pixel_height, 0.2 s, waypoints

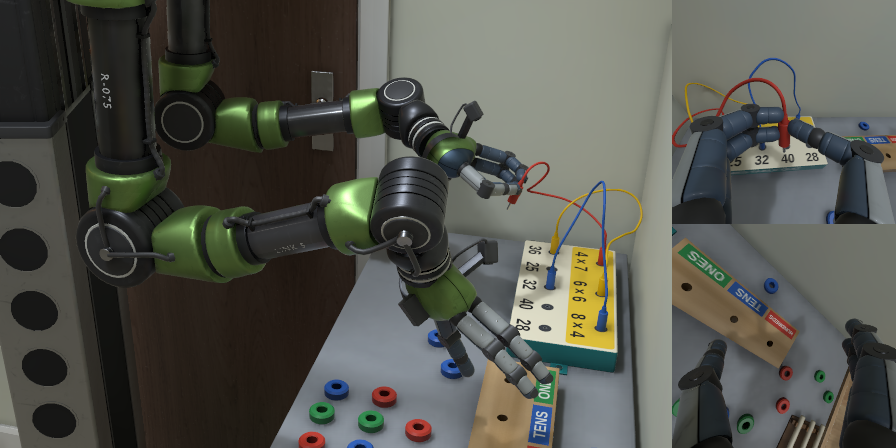R 178 572 793, 58 79 -21, 34 -47 -81, 126, tips 0 -75 146, 12 74 147, -12 74 147. L 270 505 1145, 87 33 -38, -39 -2 -92, 5, tips 0 12 128, 12 -9 130, -12 -10 131. Base. Camera 713, 0 44 90, 100 0 0

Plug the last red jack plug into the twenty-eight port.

R495371141i500500500m500500500 L542228173498510478495t500490495i500507496m500509496 B500500500
